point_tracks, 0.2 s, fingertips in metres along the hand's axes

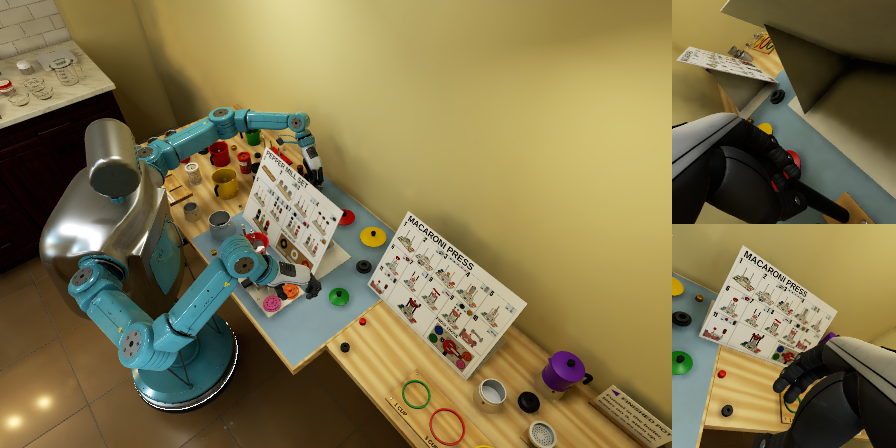R -96 170 1021, 0 66 75, 98 -13 12, 44, tips 15 17 124, 24 76 125, 6 76 125. L -84 -163 1580, 1 67 75, -56 -62 55, 11, tips 15 -35 124, 24 -61 125, 7 -59 125. Base. Camera 1199, 0 -67 -75
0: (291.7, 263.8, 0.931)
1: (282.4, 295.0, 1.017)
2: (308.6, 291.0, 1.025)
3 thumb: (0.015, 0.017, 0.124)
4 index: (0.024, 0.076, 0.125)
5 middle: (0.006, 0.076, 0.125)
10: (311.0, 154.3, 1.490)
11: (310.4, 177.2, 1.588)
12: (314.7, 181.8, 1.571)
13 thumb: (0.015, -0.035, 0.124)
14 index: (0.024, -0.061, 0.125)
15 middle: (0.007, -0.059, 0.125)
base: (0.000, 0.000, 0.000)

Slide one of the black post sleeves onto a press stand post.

0: (291.7, 263.9, 0.931)
1: (282.4, 295.2, 1.017)
2: (308.7, 291.1, 1.025)
3 thumb: (0.015, 0.018, 0.125)
4 index: (0.024, 0.077, 0.125)
10: (310.8, 150.5, 1.477)
11: (311.0, 174.6, 1.573)
12: (313.8, 177.6, 1.561)
13 thumb: (0.015, -0.041, 0.123)
14 index: (0.023, -0.058, 0.124)
15 middle: (0.006, -0.056, 0.124)
